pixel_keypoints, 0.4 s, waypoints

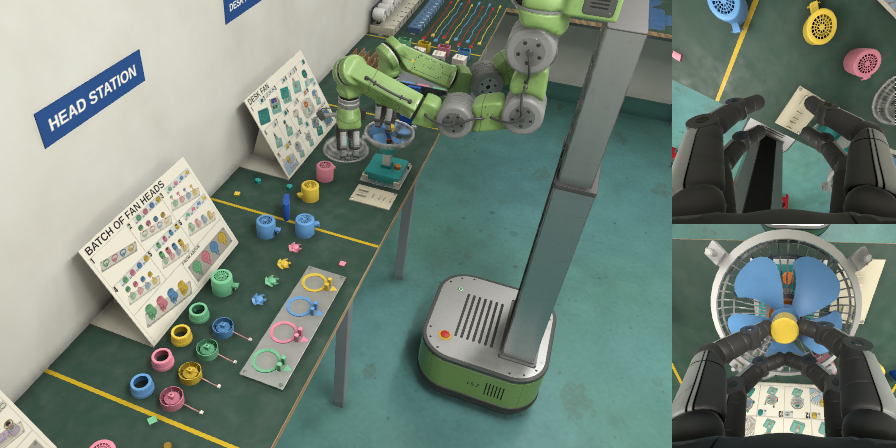R 160 -321 1968, -2 74 67, -33 63 -70, 21, tips 18 -18 146, 18 19 146, -18 5 141, -18 -5 142. L 32 -217 1789, -3 77 64, -13 -64 76, 39, tips 18 28 146, 18 -27 147, -18 -28 146, -18 28 147. Base. Camera 1197, 3 -77 -64

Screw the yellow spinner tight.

R553299505555347498547350510t500521490i500468485m500483490r500517490 L511335500508380502511398498t500500501i500501500m500500500r500500499 B500500500
